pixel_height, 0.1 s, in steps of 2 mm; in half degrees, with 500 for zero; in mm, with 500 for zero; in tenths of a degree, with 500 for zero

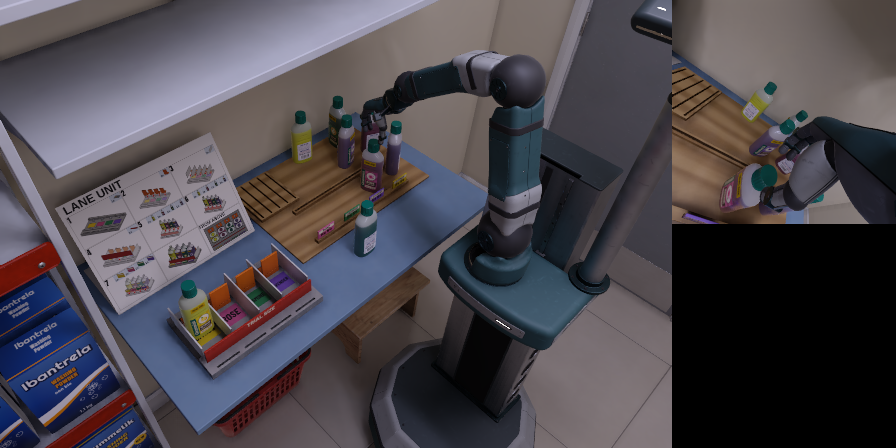R 113 949 1250, 0 100 0, -50 0 86, 52, tips 15 13 124, 21 80 125, 4 81 125. Base. Camera 2022, 1 72 69, 100 -1 0

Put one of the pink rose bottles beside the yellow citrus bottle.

R373134534500500500498t500503500i500498500m500498500 B500500500
